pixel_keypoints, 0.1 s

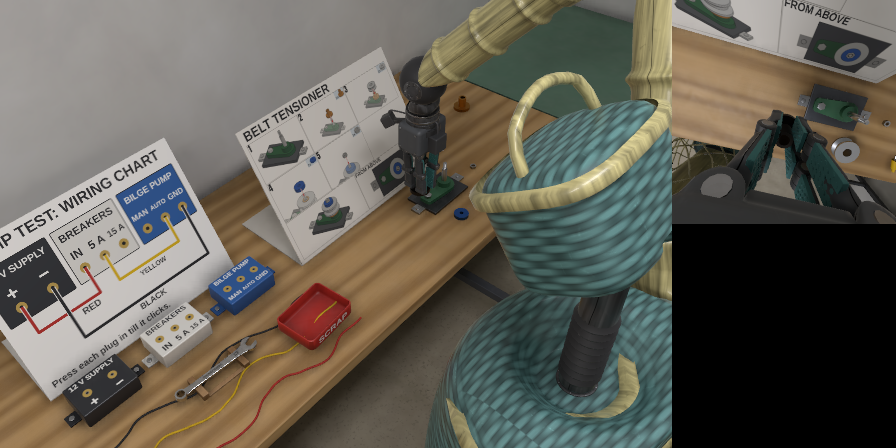R 170 -91 1386, 6 72 69, 72 -51 47, 16. Base. Camera 1874, -6 -73 -69

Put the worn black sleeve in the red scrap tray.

R566382480563457483569451478 B500500500
